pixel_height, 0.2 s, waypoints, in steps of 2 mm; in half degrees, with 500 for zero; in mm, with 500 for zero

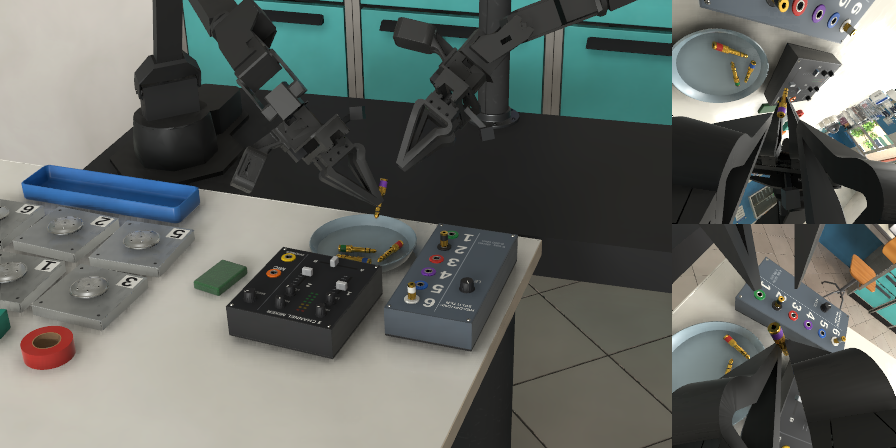R 10 619 1172, 62 72 -30, 21 -53 -83, 5. L 52 580 1196, -69 63 -36, -13 -59 -79, 24. Camera 1623, -2 49 87, 100 5 0

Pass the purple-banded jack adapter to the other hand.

R370197502500500500495 L401161519498502500500
